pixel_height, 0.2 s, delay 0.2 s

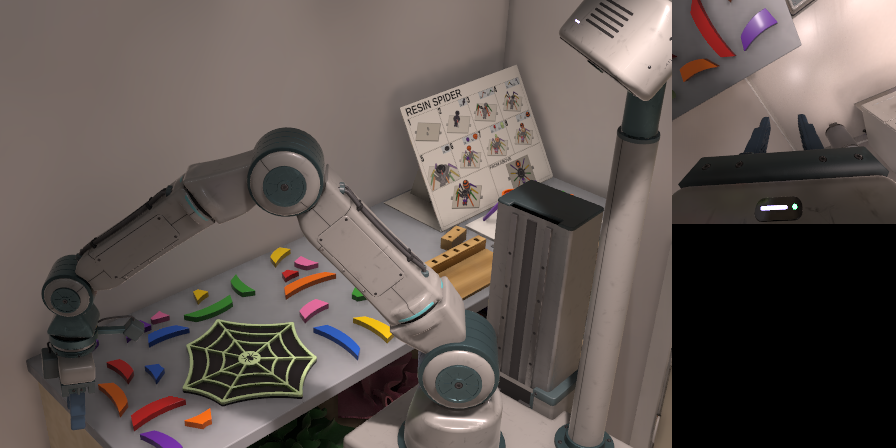R -392 960 1105, -10 99 -3, 33 0 -94, 39. Base. Camera 1108, 0 50 87, 100 0 0

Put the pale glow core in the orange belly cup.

R072374137500515500500 B500500500
